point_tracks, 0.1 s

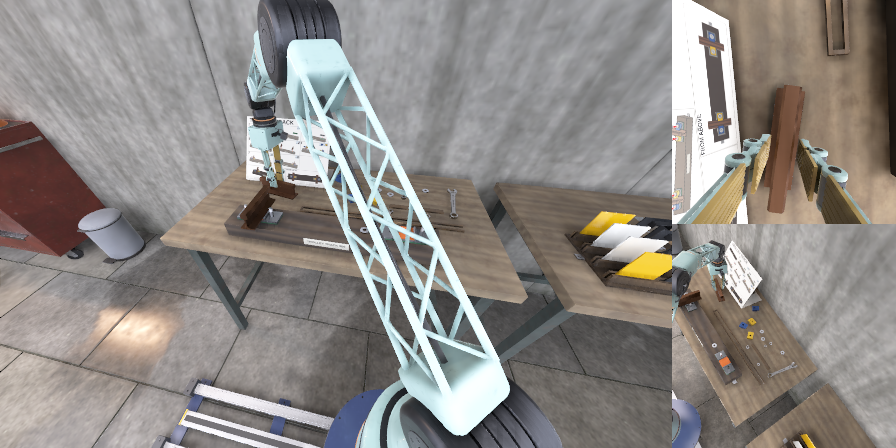R -270 -204 1016, 1 75 66, -40 61 -69, 41. Base. Head -20 42. Camera 597, 0 -75 -66
0: (270.4, 152.8, 0.937)
1: (279.4, 175.0, 1.037)
2: (271.6, 181.3, 0.995)
base: (0.000, 0.000, 0.000)
head: (-0.344, 0.727)

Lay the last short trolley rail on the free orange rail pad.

0: (270.8, 154.6, 0.942)
1: (279.7, 176.5, 1.043)
2: (272.0, 182.9, 1.001)
